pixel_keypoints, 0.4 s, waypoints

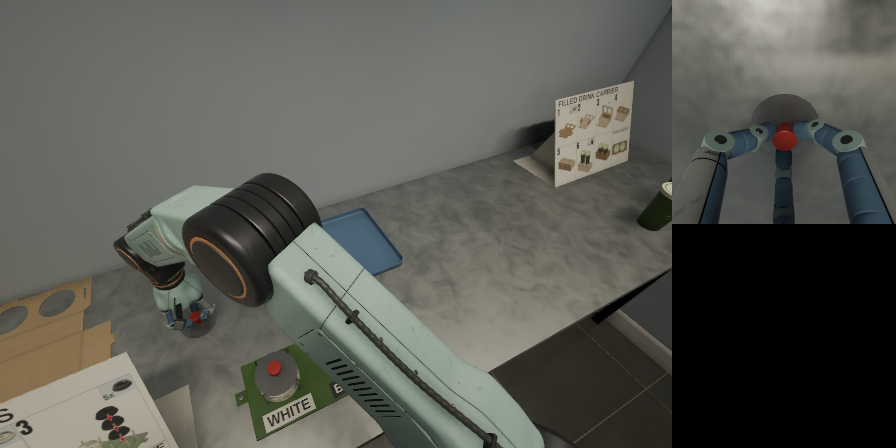R -332 216 707, 1 71 70, -100 -6 7, 21, tips 0 -18 147, 17 9 147, -16 9 147. Base. Camera 685, 0 -70 -71

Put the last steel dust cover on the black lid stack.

R338588489363633491353631490t500508496i489494494m511494494 B500500500
